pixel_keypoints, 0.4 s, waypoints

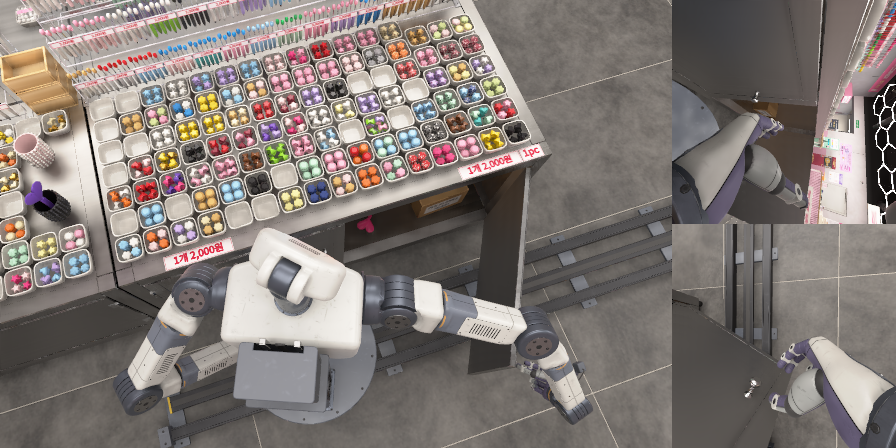R 579 440 1538, -66 -27 70, 67 20 71, 39, tips 15 20 124, 24 73 125, 6 74 125, -10 40 66, -21 39 59. L -87 218 1479, 91 -31 -30, -6 60 -80, 96, tips 15 12 123, 21 -106 124, 4 -106 125, -13 -107 122, -28 -104 102. Base. Camera 1992, 0 -33 -94

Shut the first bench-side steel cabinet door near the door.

R725724506683699506689698502t500499500i500500500m500500500r500500500l500501499 L435624500468630500472588500
